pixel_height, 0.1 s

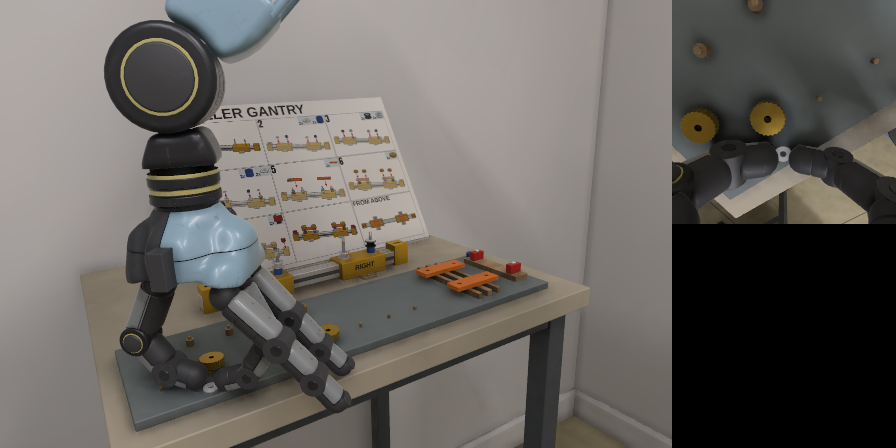R -130 258 406, 1 100 0, 99 -1 -15, 7, tips 0 -17 158, 30 120 161, 0 14 160, -30 124 157. Camera 272, -1 26 97, 100 5 0

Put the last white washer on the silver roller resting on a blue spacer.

R212362031500501500493t500502499i500498501m500497498r500493506
